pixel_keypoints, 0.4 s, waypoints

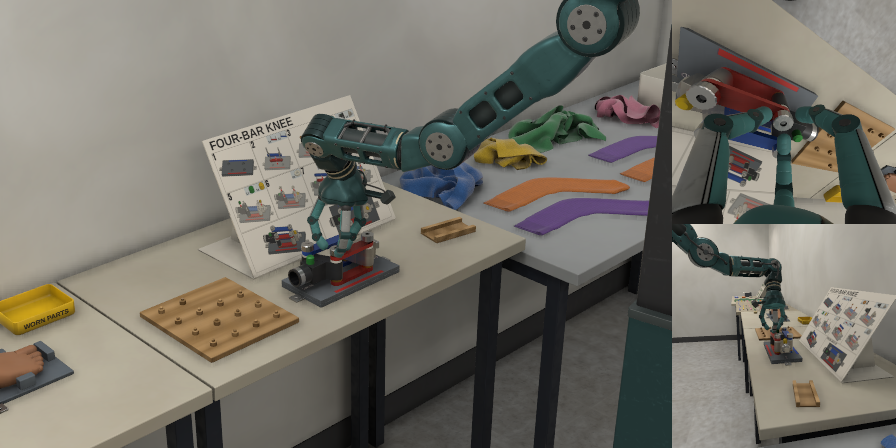R 1 42 2151, -11 94 33, -75 14 -65, 34, tips 0 -25 152, 21 12 152, -22 13 152. Base. Camera 1052, -1 -91 -42

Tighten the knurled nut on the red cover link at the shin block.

R500443503500525502500536497t500501500i500500499m500500500 B500500500
